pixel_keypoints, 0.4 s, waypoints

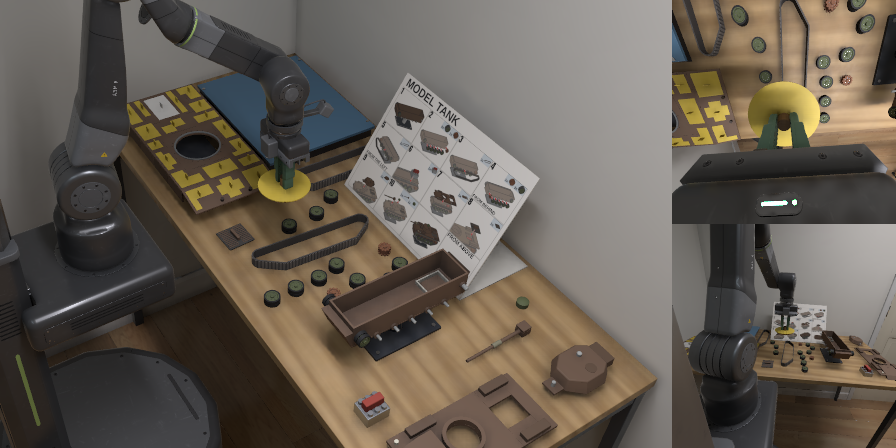R -103 -90 1723, -5 74 67, 55 58 -60, 17. Base. Camera 2102, 5 -73 -68

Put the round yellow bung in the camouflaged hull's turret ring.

R405308552404375546408382553 B500500500
